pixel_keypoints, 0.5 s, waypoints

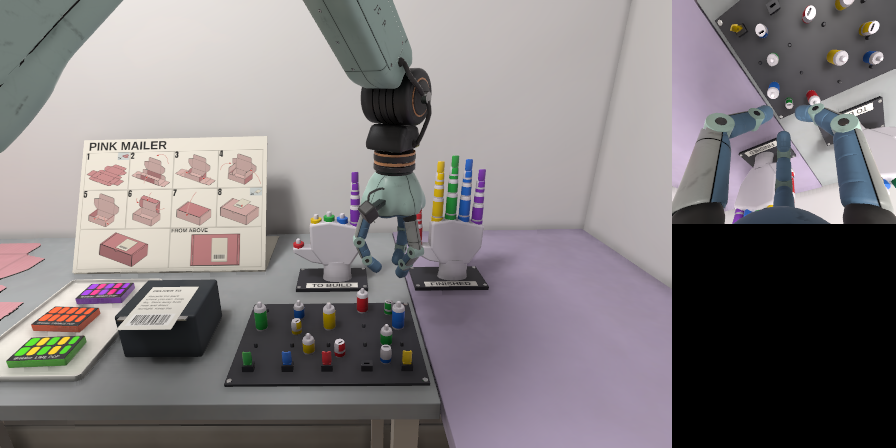R 88 62 633, 3 93 37, -52 -30 80, 30, tips 0 -23 146, 20 12 147, -20 11 146. Base. Camera 400, -3 -93 -36

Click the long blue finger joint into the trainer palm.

R564501501572618495552595504t500500500i500500500m500500500 B500500500
